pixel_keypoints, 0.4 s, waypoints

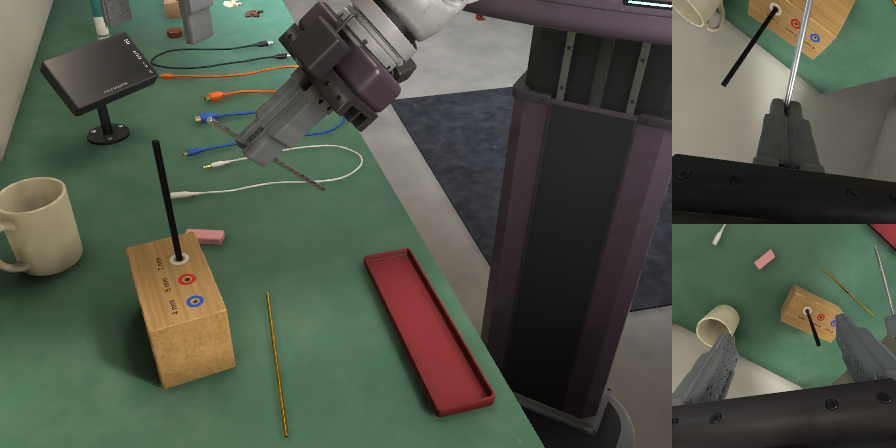R -170 -194 633, 3 81 58, 85 28 -43, 94. L -67 -69 580, -73 65 22, 52 73 -45, 4. Camera 515, -2 -81 -58

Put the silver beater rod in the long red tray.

R294079500278180500366207500 L554238486486424519469404505
